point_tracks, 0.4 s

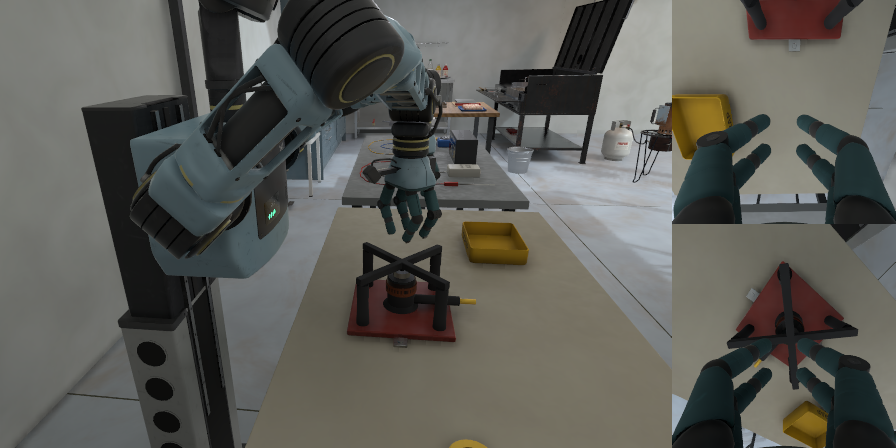R 127 8 764, 3 93 37, -52 -31 80, 26, tips 19 -20 131, 19 22 131, -19 22 131, -19 -22 131. L 177 -82 975, 1 93 37, -99 -4 15, 27, tips 19 21 131, 19 -22 131, -19 -22 131, -19 22 131. Base. Camera 474, -2 -93 -38
0: (409.1, 161.5, 0.719)
1: (415.1, 231.8, 0.746)
2: (398.2, 223.6, 0.782)
3: (0.019, -0.020, 0.131)
4: (0.019, 0.022, 0.131)
5: (-0.019, 0.022, 0.131)
6: (-0.019, -0.022, 0.131)
10: (415.8, 133.8, 0.931)
11: (402.4, 186.6, 0.979)
12: (423.3, 187.2, 0.972)
13: (0.019, 0.021, 0.131)
14: (0.019, -0.022, 0.131)
15: (-0.019, -0.022, 0.131)
16: (-0.019, 0.022, 0.131)
base: (0.000, 0.000, 0.000)

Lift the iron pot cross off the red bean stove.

0: (404.1, 169.8, 0.734)
1: (410.4, 237.8, 0.763)
2: (393.4, 230.4, 0.795)
3: (0.019, -0.019, 0.131)
4: (0.019, 0.020, 0.131)
5: (-0.019, 0.020, 0.131)
6: (-0.019, -0.020, 0.131)
10: (415.8, 133.7, 0.931)
11: (403.9, 186.5, 0.978)
12: (421.8, 187.1, 0.972)
13: (0.019, 0.020, 0.131)
14: (0.019, -0.021, 0.131)
15: (-0.019, -0.020, 0.131)
16: (-0.019, 0.021, 0.131)
